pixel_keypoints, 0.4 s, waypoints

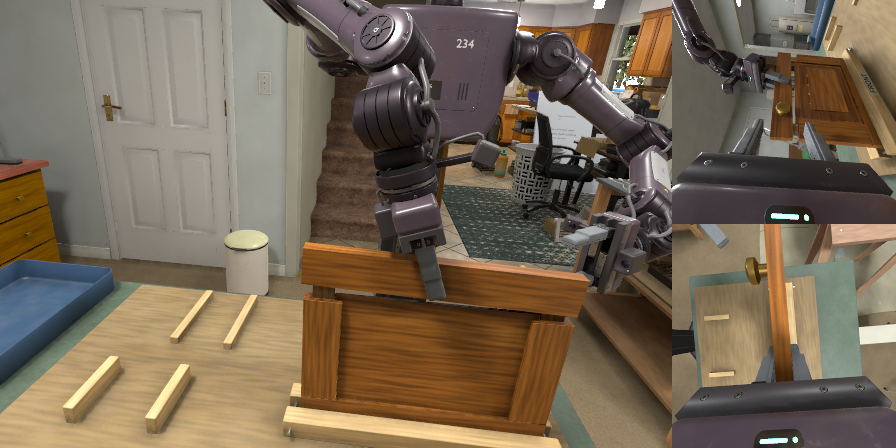R 119 73 499, 29 90 31, -10 36 -93, 18. L 323 55 569, -87 14 -47, -5 93 36, 58. Base. Camera 495, 5 -93 -36

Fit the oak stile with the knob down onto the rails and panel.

R571467514596592494598605529 L775536501 B500500500
